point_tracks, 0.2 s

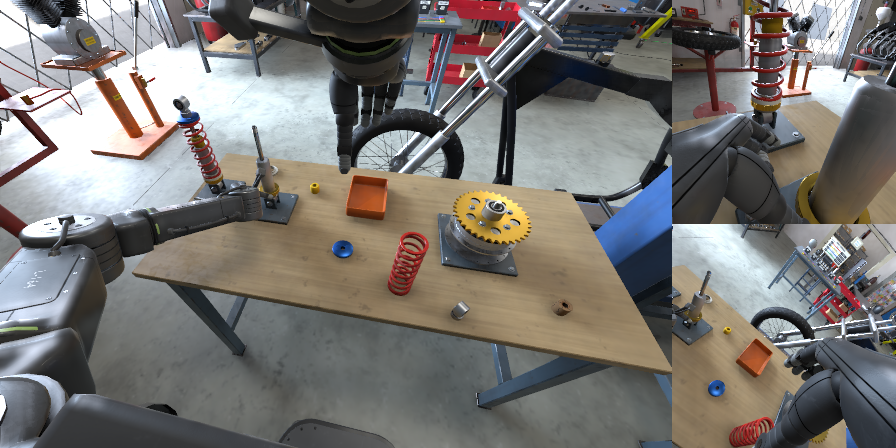R 19 -99 310, 0 66 75, 20 -73 65, 81, tips 13 -10 103, 18 89 104, 3 90 105, -11 90 102, -24 88 86. L -243 -97 800, 28 -8 96, 93 27 -25, 68, tips 11 17 100, 12 -89 104, 5 -36 62, -9 -34 55, -18 -34 49. Base. Camera 615, 0 -66 -75
0: (357.6, 6.0, 0.220)
1: (343.5, 163.4, 0.277)
2: (357.3, 116.9, 0.343)
3: (0.013, -0.010, 0.103)
4: (0.018, 0.089, 0.104)
5: (0.003, 0.090, 0.105)
6: (-0.011, 0.090, 0.102)
7: (-0.024, 0.088, 0.086)
10: (226.8, 188.7, 0.685)
11: (266.2, 194.2, 0.789)
12: (241.1, 187.0, 0.810)
13: (0.011, 0.017, 0.100)
14: (0.012, -0.089, 0.104)
15: (0.005, -0.036, 0.062)
16: (-0.009, -0.034, 0.055)
17: (-0.018, -0.034, 0.049)
base: (0.000, 0.000, 0.000)

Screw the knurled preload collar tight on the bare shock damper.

0: (356.1, 5.7, 0.220)
1: (342.3, 163.3, 0.277)
2: (356.4, 116.7, 0.342)
10: (217.8, 185.8, 0.692)
11: (255.7, 190.9, 0.799)
12: (235.2, 185.0, 0.816)
13: (0.014, 0.007, 0.104)
14: (0.012, -0.088, 0.104)
15: (0.005, -0.037, 0.062)
